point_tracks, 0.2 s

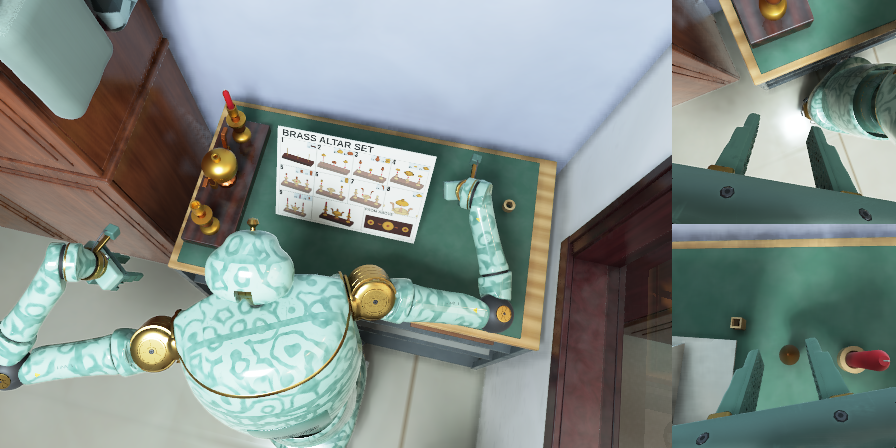R 346 -110 1470, 0 -19 98, 100 -5 -1, 43. L -492 106 1228, 24 14 96, 67 69 -27, 47. Base. Camera 1444, -2 -35 -94
0: (466.2, 190.0, 1.352)
1: (444.8, 185.0, 1.470)
2: (466.6, 184.0, 1.469)
10: (94.8, 263.8, 1.113)
11: (137.5, 277.2, 1.219)
12: (121.7, 257.2, 1.237)
base: (0.000, 0.000, 0.000)

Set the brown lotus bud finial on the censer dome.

0: (465.5, 191.7, 1.364)
1: (444.1, 186.2, 1.481)
2: (465.8, 185.3, 1.481)
10: (94.7, 263.8, 1.113)
11: (137.4, 277.2, 1.219)
12: (121.6, 257.2, 1.237)
